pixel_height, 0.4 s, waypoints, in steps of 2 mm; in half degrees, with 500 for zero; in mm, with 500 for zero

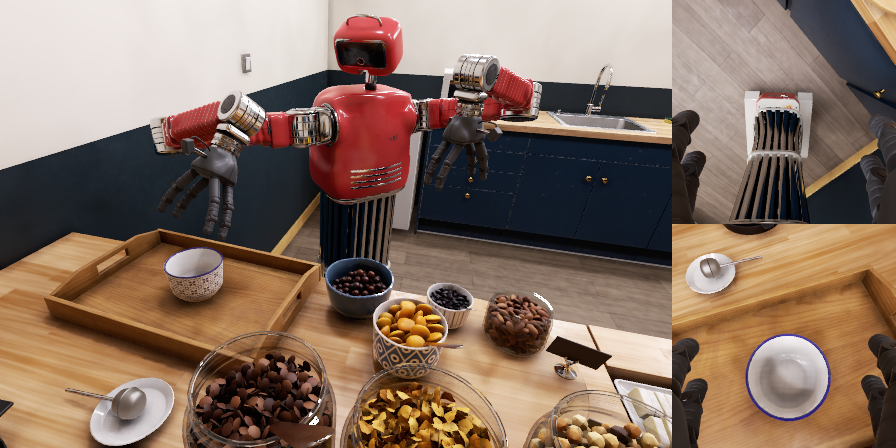R -276 342 664, -37 77 -52, -81 0 59, 126, tips 19 -74 147, 18 74 147, -18 74 147, -18 -74 147. L 300 311 858, 0 100 0, -87 0 -50, 126, tips 18 74 147, 18 -74 147, -18 -74 147, -18 74 147. Camera 1424, 1 46 89, 100 -3 0

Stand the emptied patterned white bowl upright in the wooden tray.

done
